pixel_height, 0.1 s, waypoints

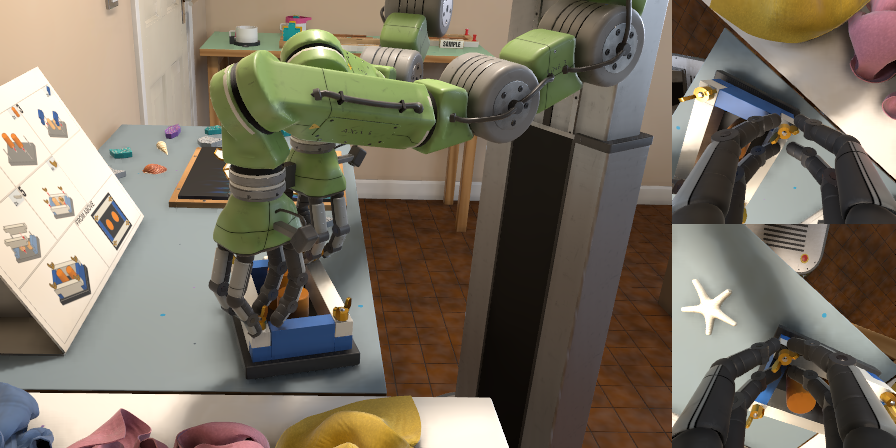R -21 425 872, 0 100 0, 66 0 -75, 6, tips 19 -11 146, 18 11 146, -18 12 146, -18 -11 146. L -75 420 691, 0 100 0, -75 0 -66, 14, tips 17 18 149, 18 -11 146, -18 -11 147, -18 11 146. Base. Camera 500, 1 40 91, 100 -3 0

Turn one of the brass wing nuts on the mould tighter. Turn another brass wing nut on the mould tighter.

R310248075500551499501t500500500i500501500m500500500r500499501 L258299096500496500495t502494497i500500500m500500499r500500500 B500500500
